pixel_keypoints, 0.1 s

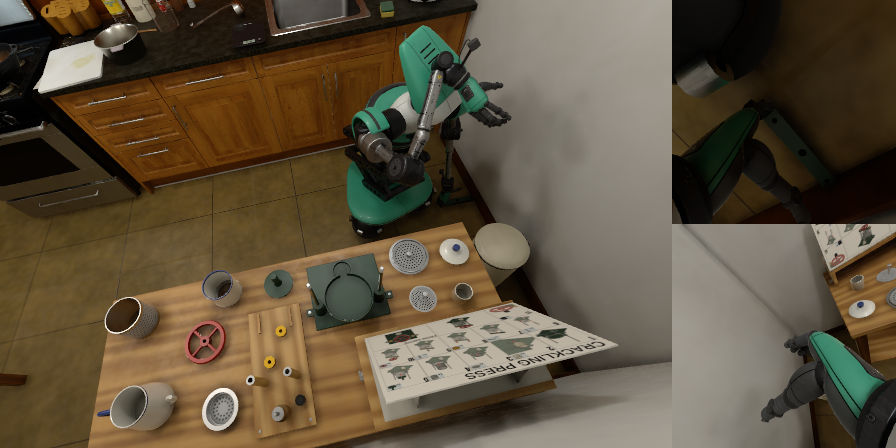R 511 -374 930, 95 5 30, 3 97 -25, 96, tips 15 -12 123, 21 106 124, 4 106 125, -13 107 122, -28 104 102. L 753 -180 1975, 80 16 57, 56 -52 -64, 96, tips 15 36 106, 22 -130 107, 4 -132 108, -12 -131 105, -31 -125 83. Base. Camera 1762, -9 -50 -86

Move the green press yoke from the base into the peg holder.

R633306500 L605449495623447494609463495i499510506m500513506r500500500 B500500500
